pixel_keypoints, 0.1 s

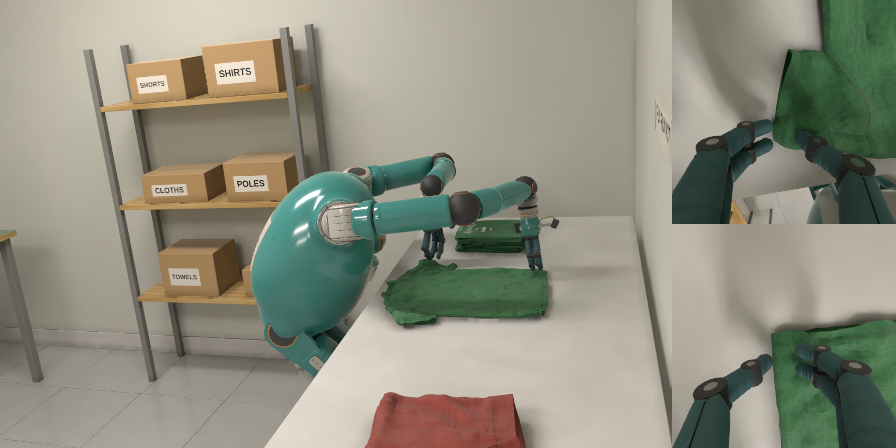R 607 118 2184, 21 96 20, -30 26 -92, 24, tips 0 -21 146, 12 20 147, -12 20 147. L 315 103 2354, 5 96 29, -56 27 -78, 23, tips 0 20 145, 12 -20 147, -12 -19 147. Base. Camera 809, -11 -96 -27

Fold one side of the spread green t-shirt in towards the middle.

R693506503698560500698565504t500500500i500500500m500500500 L594498502593554503598549500t500500500i500500500m500500500 B500500500
